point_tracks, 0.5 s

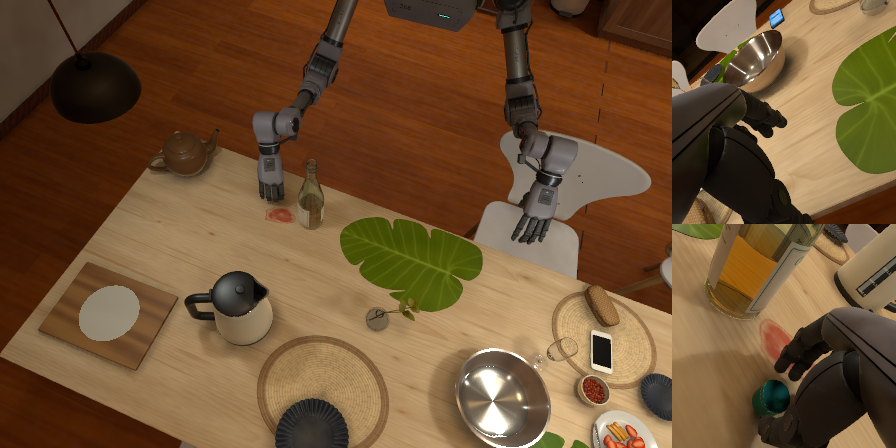R -189 -113 1457, -6 50 87, 14 86 -48, 44, tips 15 19 124, 23 77 125, 5 78 125, -13 77 122, -35 79 110. L 527 -8 1284, -6 50 87, 28 -82 49, 96, tips 15 12 123, 26 -105 124, 5 -106 125, -16 -106 122, -40 -102 103. Base. Camera 1250, 6 -50 -87
0: (274.9, 166.0, 1.353)
1: (276.2, 180.3, 1.472)
2: (277.6, 196.6, 1.441)
3: (0.015, 0.019, 0.124)
4: (0.023, 0.077, 0.125)
5: (0.005, 0.078, 0.125)
6: (-0.013, 0.077, 0.122)
7: (-0.035, 0.079, 0.110)
10: (537.8, 197.1, 1.180)
11: (520.5, 203.8, 1.313)
12: (517.2, 237.0, 1.255)
13: (0.015, 0.012, 0.123)
14: (0.026, -0.105, 0.124)
15: (0.005, -0.106, 0.125)
16: (-0.016, -0.106, 0.122)
17: (-0.040, -0.102, 0.103)
base: (0.000, 0.000, 0.000)

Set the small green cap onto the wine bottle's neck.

0: (275.2, 168.4, 1.364)
1: (276.4, 182.6, 1.483)
2: (277.8, 198.5, 1.452)
3: (0.015, 0.017, 0.124)
4: (0.023, 0.076, 0.125)
5: (0.005, 0.076, 0.125)
6: (-0.014, 0.076, 0.122)
7: (-0.034, 0.076, 0.110)
10: (537.7, 197.1, 1.180)
11: (520.4, 203.8, 1.313)
12: (517.1, 237.0, 1.255)
